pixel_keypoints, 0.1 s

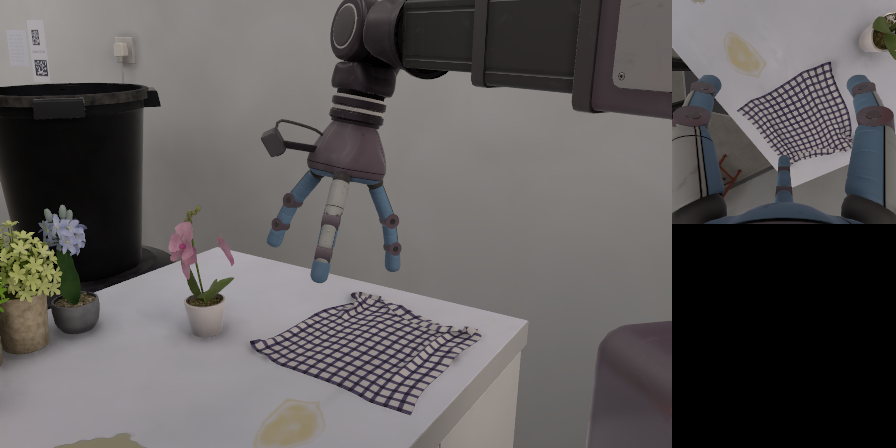R -7 35 748, -19 97 16, 11 -14 98, 142, tips 0 -82 147, 71 41 147, -71 41 147. Camera 1367, 0 -96 -28

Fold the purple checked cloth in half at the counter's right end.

R525381532506551527497516523t500499500i500500500m500499500
